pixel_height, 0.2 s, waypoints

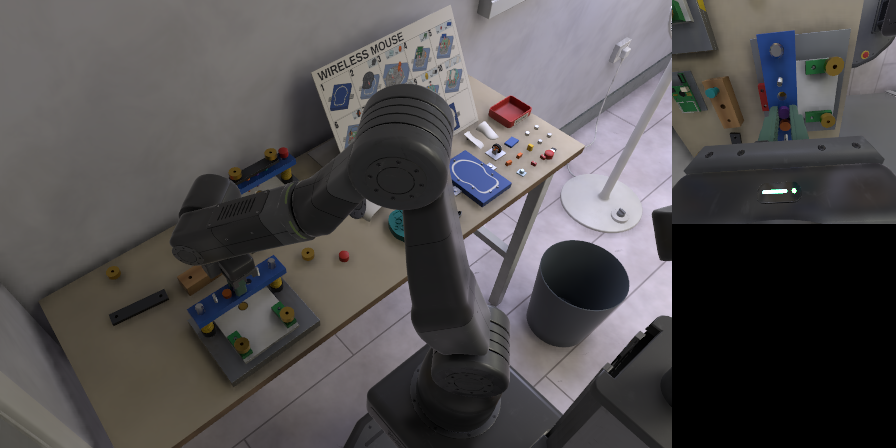R -204 838 545, 0 100 0, 62 0 -78, 15. Base. Camera 945, -2 77 63, 100 2 0

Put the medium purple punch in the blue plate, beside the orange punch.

R236284106500500500510 B500500500
